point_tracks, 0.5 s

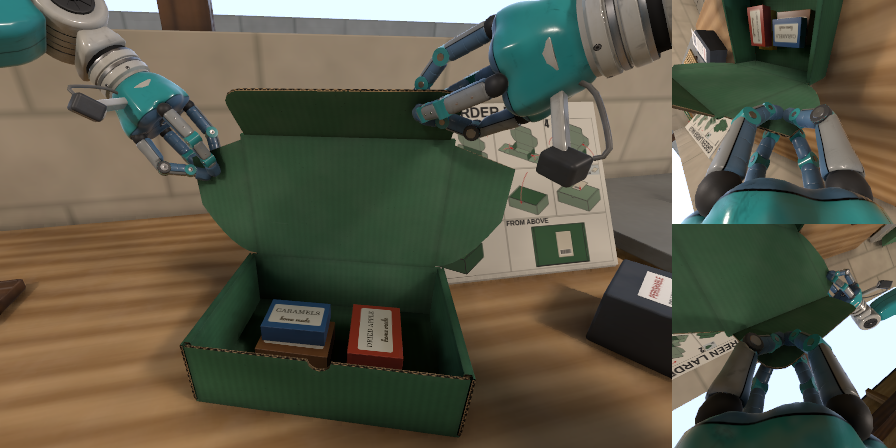R 88 -110 312, -64 11 76, -48 -83 -29, 1, tips 0 -6 123, 6 0 123, 0 9 123, -7 0 122. L -161 -70 416, 63 73 25, -62 68 -39, 0, tips 0 8 120, 10 0 123, 0 -5 122, -6 0 123. Base. Head 7 25. Camera 1076, 0 -91 -42
0: (578.5, 40.0, 0.220)
1: (431.3, 117.7, 0.315)
2: (422.4, 96.9, 0.309)
3: (0.000, -0.006, 0.123)
4: (0.006, 0.000, 0.123)
5: (0.000, 0.009, 0.123)
6: (-0.007, 0.000, 0.122)
10: (134.8, 90.0, 0.386)
11: (203.1, 173.2, 0.412)
12: (215.2, 163.6, 0.420)
13: (0.000, 0.008, 0.120)
14: (0.010, 0.000, 0.123)
15: (0.000, -0.005, 0.122)
16: (-0.006, 0.000, 0.123)
base: (0.000, 0.000, 0.000)
head: (0.128, 0.437)

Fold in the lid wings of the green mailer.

0: (575.9, 102.7, 0.219)
1: (430.3, 135.6, 0.318)
2: (422.4, 118.1, 0.308)
3: (0.000, 0.026, 0.093)
4: (-0.033, 0.000, 0.077)
5: (0.000, -0.034, 0.076)
6: (0.031, 0.000, 0.081)
10: (134.5, 89.4, 0.386)
11: (202.6, 172.6, 0.413)
12: (214.7, 163.0, 0.421)
13: (0.000, -0.017, 0.099)
14: (-0.030, 0.000, 0.079)
15: (0.000, 0.033, 0.077)
16: (0.036, 0.000, 0.074)
head: (0.128, 0.439)
